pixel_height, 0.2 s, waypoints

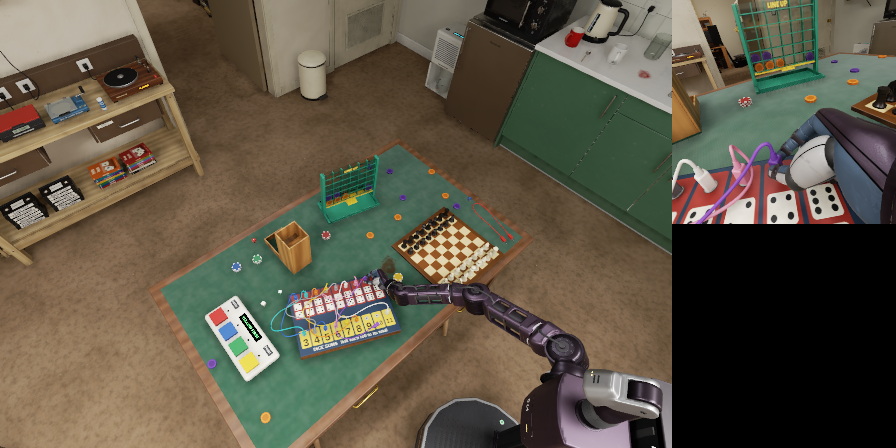R 129 1407 736, -74 66 13, 17 -1 99, 1, tips 13 29 104, 14 47 106, 6 38 53, -8 36 48, -19 35 43. Base. Camera 1472, 0 81 59, 100 0 0

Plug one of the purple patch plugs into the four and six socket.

R366280054499500499499t503529486i506472484m500500500r500500500l501500500 B500500500
